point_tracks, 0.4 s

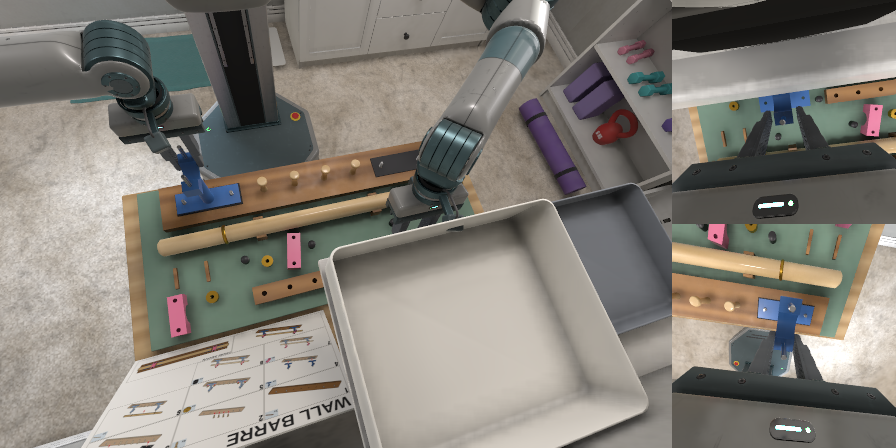R -307 -131 637, -11 30 95, -96 21 -18, 32. L 153 32 658, -4 53 84, -96 21 -18, 46. Base. Camera 772, 11 -30 -95
0: (163.3, 125.6, 0.524)
1: (200.3, 158.1, 0.642)
2: (174.2, 162.5, 0.632)
10: (421.8, 205.6, 0.557)
11: (392.1, 241.5, 0.652)
12: (420.2, 234.7, 0.664)
base: (0.000, 0.000, 0.000)

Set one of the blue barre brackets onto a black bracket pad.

0: (163.3, 125.0, 0.523)
1: (192.2, 159.2, 0.638)
2: (182.1, 160.9, 0.635)
10: (420.8, 206.4, 0.562)
11: (391.4, 242.0, 0.657)
12: (419.3, 235.1, 0.669)
base: (0.000, 0.000, 0.001)
